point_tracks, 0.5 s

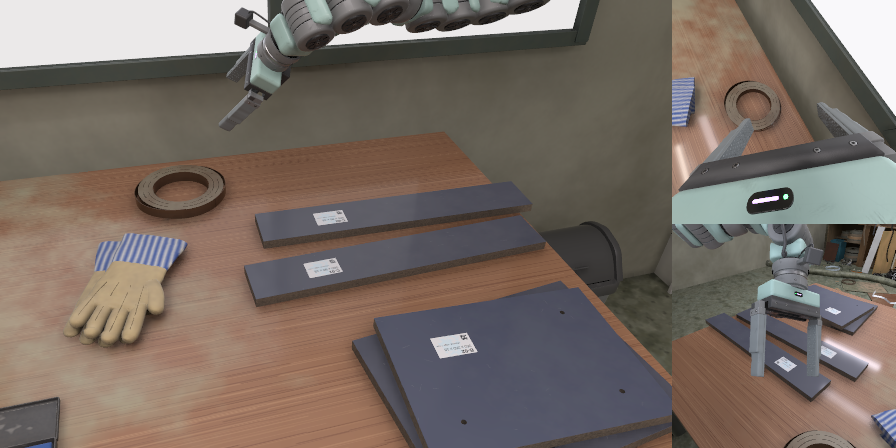R -199 -238 1192, -61 37 70, 3 -87 50, 110. Camera 1525, 4 -81 -59
0: (264.1, 63.3, 1.109)
1: (226.1, 125.0, 1.160)
2: (234.1, 72.4, 1.224)

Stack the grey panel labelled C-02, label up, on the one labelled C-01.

0: (327.0, 92.4, 1.144)
1: (293.0, 157.4, 1.180)
2: (288.6, 108.9, 1.256)
